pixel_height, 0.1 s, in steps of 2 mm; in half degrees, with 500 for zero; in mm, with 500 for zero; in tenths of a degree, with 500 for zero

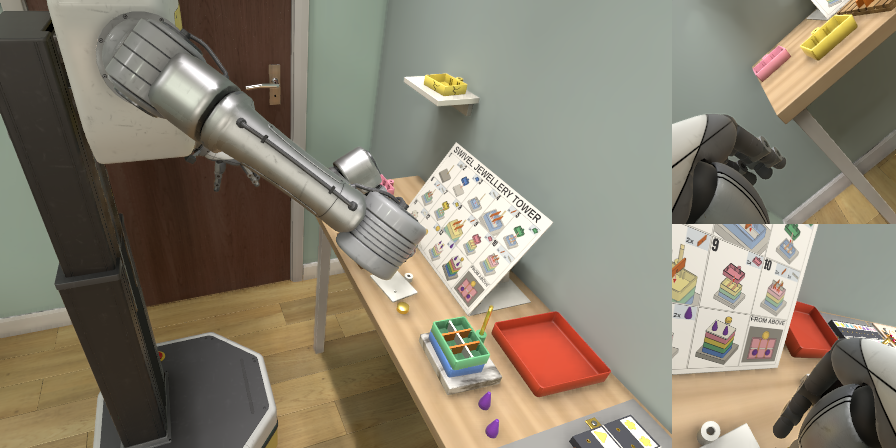R 186 649 796, 6 100 -3, 87 -7 -50, 3, tips 16 37 134, 17 65 135, 7 47 80, -11 43 71. L -266 717 1184, 11 99 9, -95 13 -28, 104, tips 9 10 133, 25 -112 135, 7 -113 135, -11 -113 131. Base. Camera 1550, 4 58 81, 100 -6 0

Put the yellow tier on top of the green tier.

R386242448501481502500t500500500i500500500m500500500r500500500 L235184416500500500500 B500500500
